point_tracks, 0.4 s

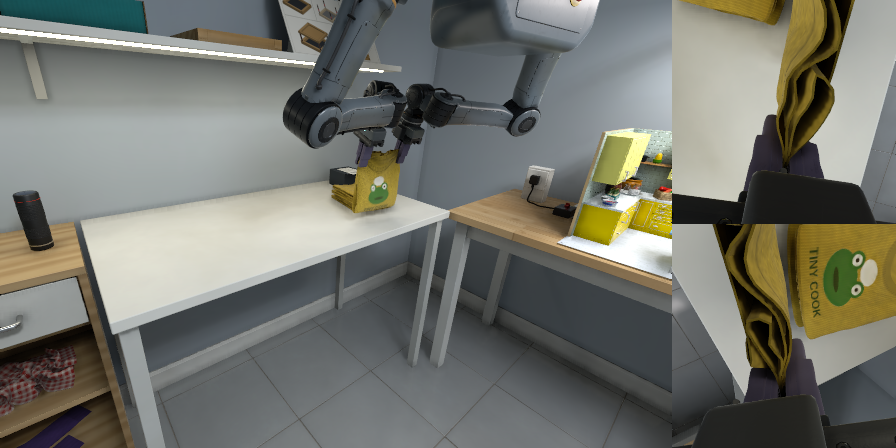R 211 -222 1109, -20 78 60, -49 -61 62, 9. L 81 -196 1032, -20 78 60, 48 61 -63, 9. Base. Camera 417, 5 -93 -38
0: (409.4, 123.4, 1.037)
1: (400.1, 159.5, 1.100)
2: (394.9, 155.4, 1.118)
10: (370.8, 124.3, 0.960)
11: (363.0, 163.0, 1.023)
12: (358.2, 158.5, 1.041)
base: (0.000, 0.000, 0.000)

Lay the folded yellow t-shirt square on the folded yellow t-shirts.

0: (409.3, 123.5, 1.037)
1: (399.7, 159.3, 1.100)
2: (395.2, 155.8, 1.116)
10: (370.7, 124.3, 0.960)
11: (362.6, 162.7, 1.024)
12: (358.5, 158.9, 1.039)
base: (0.012, -0.051, -0.014)
